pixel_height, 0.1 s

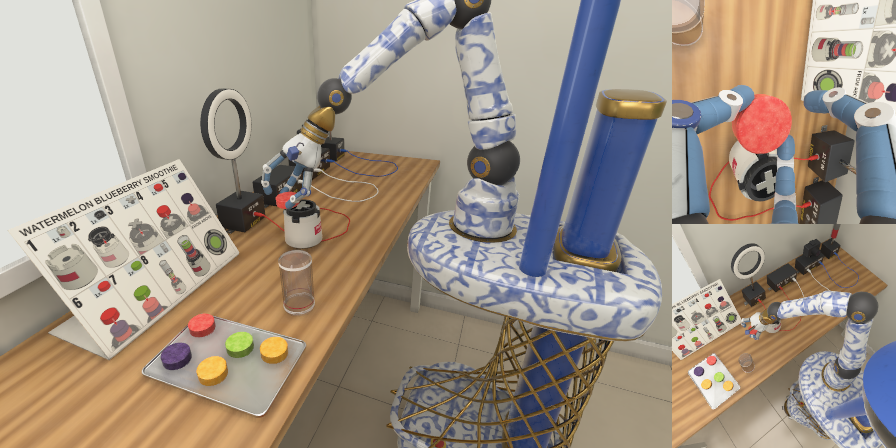R -140 360 831, -53 84 -14, -64 -28 72, 50, tips 0 -37 146, 24 14 145, -28 18 146. Base. Camera 585, -1 47 88, 100 3 0

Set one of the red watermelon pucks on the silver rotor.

R284186221501512502484t500505499i500500500m504494499 B500500500
